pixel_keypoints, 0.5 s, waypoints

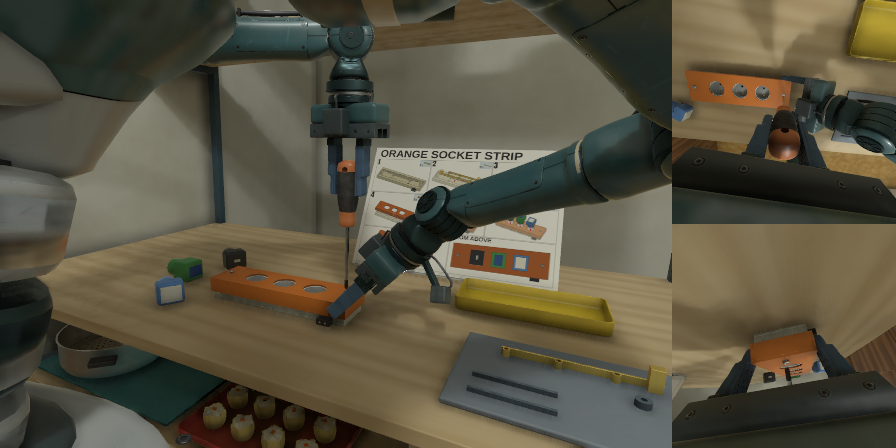R 20 122 652, -61 65 44, -45 17 -88, 78. L 19 -56 616, -1 98 21, 83 13 -54, 33. Base. Camera 281, 1 -98 -20

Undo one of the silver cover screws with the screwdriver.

R562542500523598494499625507 L513332504518453523505453484 B500500500
